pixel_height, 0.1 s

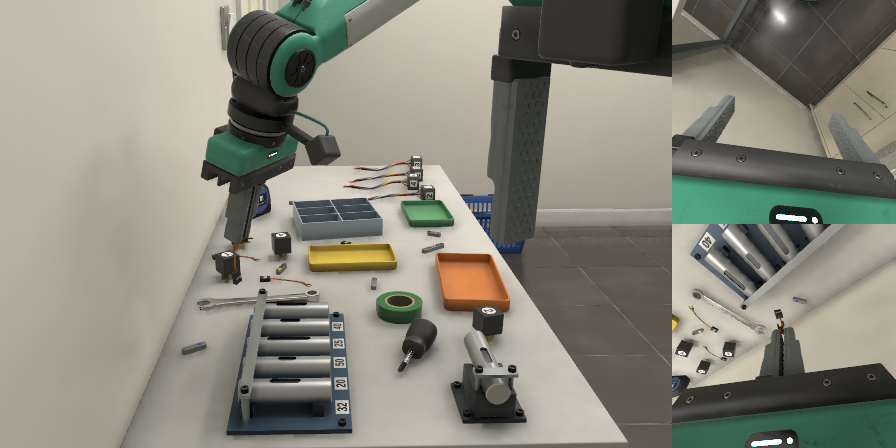R -113 263 718, -24 96 15, -48 2 -88, 2. L 114 100 241, 0 100 0, 52 0 -86, 110. Camera 423, 0 34 94, 100 0 0

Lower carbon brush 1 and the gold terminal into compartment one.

R259214159499491495502 L627257323500500500500
